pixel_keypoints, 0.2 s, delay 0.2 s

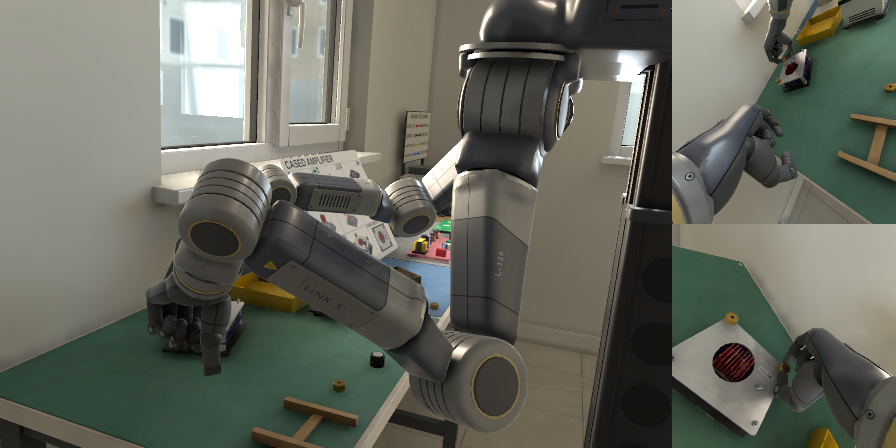R -246 131 970, -14 97 22, -98 -11 -16, 4, tips 17 33 106, 18 59 108, 6 45 62, -10 43 56, -22 42 51. L -152 156 632, -10 96 26, 47 27 -84, 14, tips 17 -27 106, 17 -68 108, 6 -44 74, -10 -40 66, -21 -39 60. Base. Camera 386, 5 -98 -21

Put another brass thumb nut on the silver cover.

R368496499372597500352595499t499491500i499509500m500499503r500499502l501499501 L398559541397717536395691546t499501500i500499499m500500500l500500500 B500500500
